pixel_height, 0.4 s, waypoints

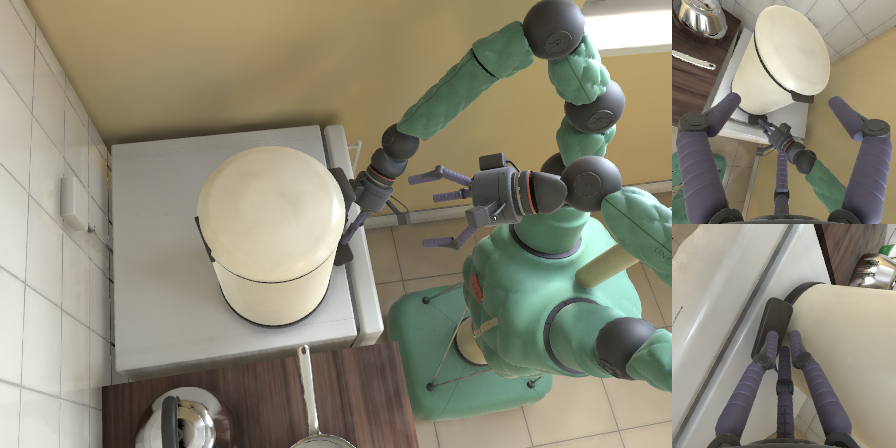R 116 1158 467, -41 71 -58, 5 -61 -79, 17. L 203 794 370, -81 58 9, -50 -77 40, 102. Camera 1236, 8 92 39, 100 -8 0

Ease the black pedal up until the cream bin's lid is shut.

R365217136500500500568 L421207442
